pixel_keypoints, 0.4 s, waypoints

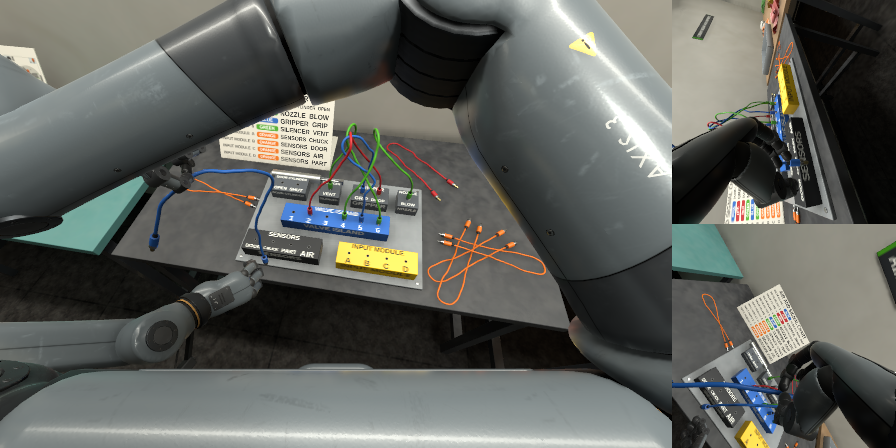R -221 -74 411, 35 50 79, -2 -84 54, 0, tips 17 35 108, 24 51 109, 6 45 63, -14 42 56. L -218 130 615, -19 -16 97, -94 31 -13, 24, tips 17 -27 123, 25 -67 124, 6 -67 124, -14 -67 121. Base. Head 0 57. Camera 716, 0 -54 -84

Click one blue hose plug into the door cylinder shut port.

R302331585367429564372413568t501508496i500494496m500500500r500500500 L396616499396587499417576500t500501500i500500500m500500500r500500500 B500500500
